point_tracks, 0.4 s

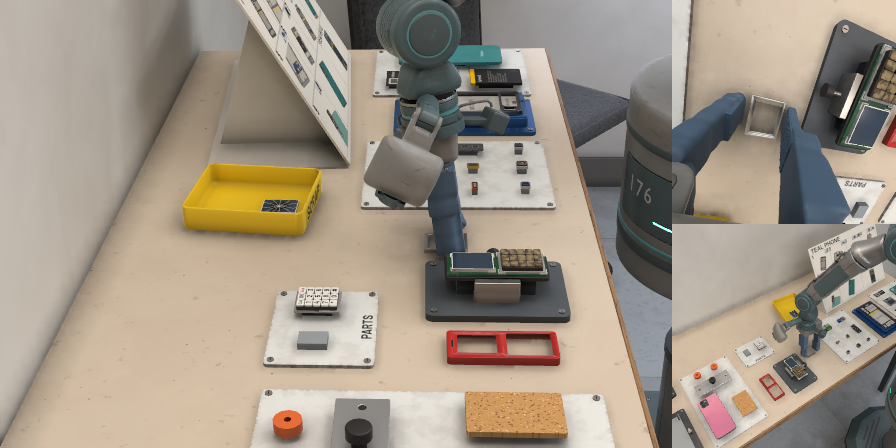R 130 21 1280, 18 92 35, -9 37 -92, 46. Camera 652, -3 -88 -48
0: (434.1, 141.9, 1.238)
1: (449.1, 230.2, 1.310)
2: (449.3, 252.6, 1.249)

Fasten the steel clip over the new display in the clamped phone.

0: (433.3, 137.3, 1.238)
1: (448.6, 227.8, 1.305)
2: (448.8, 246.3, 1.254)
